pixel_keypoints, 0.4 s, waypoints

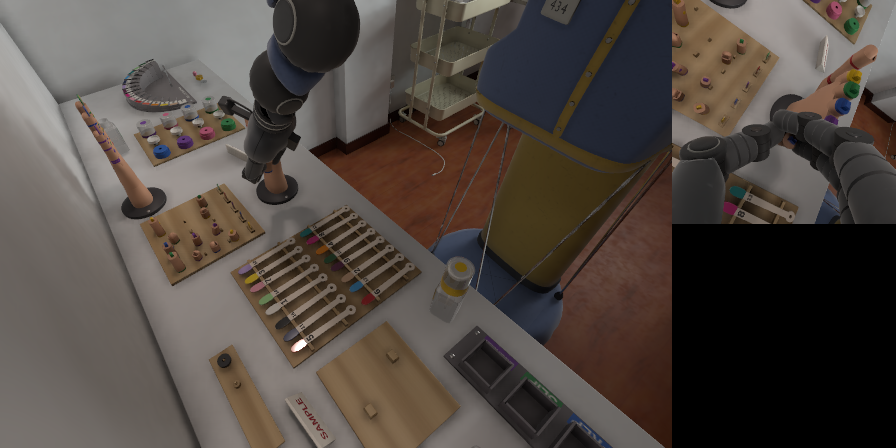R -143 -124 685, -28 21 94, 42 -85 32, 0, tips 0 -11 174, 15 -2 172, -15 18 178. Base. Camera 1365, -5 -66 -75

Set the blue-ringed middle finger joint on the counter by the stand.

R445423576447451575454441570t500524487i500488493m500467483 B500500500
